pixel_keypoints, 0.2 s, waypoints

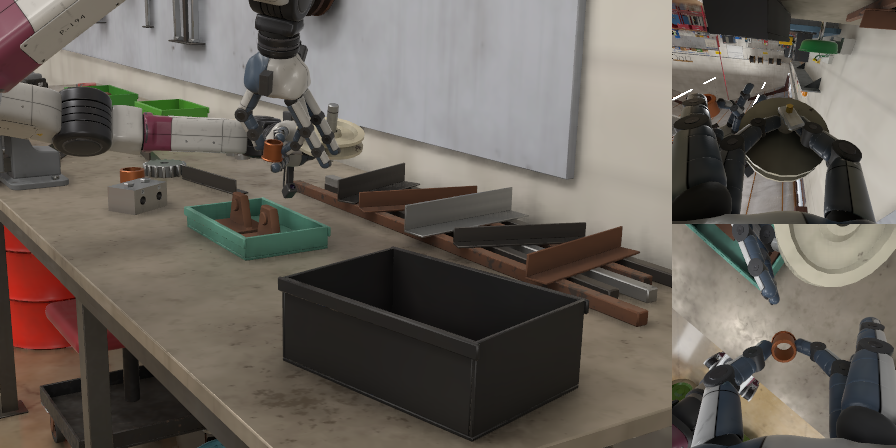R -93 -121 1462, -7 85 51, 96 21 -21, 23, tips 0 -22 144, 23 88 141, 0 19 146, -23 88 141. L -19 -121 1576, 50 16 -85, 87 -11 49, 11, tips 0 18 144, 23 -89 140, 0 -10 145, -23 -82 144. Camera 470, 1 -97 -25

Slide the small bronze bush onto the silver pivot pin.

R463225499449333501466339502t500520492i500501500m500470486r500500499 L453376500492385498481386502t500478490i500499500m500535476r500500500
